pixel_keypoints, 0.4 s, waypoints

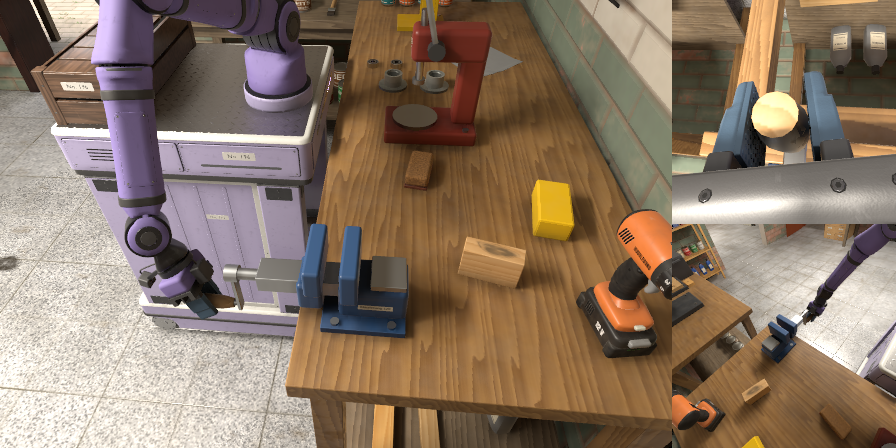R -247 158 902, 47 77 44, 11 -54 83, 29. Camera 1584, -2 -72 -69

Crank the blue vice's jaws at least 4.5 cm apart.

R318578419356661424364636422
